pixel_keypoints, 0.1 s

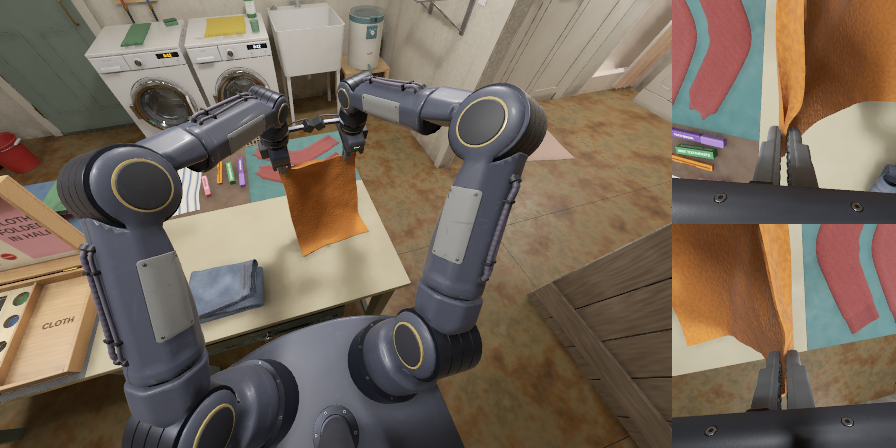R 31 -211 740, -7 35 93, -27 -91 32, 4. L -157 -164 710, -7 35 94, 27 91 -32, 5. Base. Head -16 56. Camera 1556, 0 -56 -83

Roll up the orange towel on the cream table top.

R513338466508385475507379471 L434358462443405472441397468 B500500500
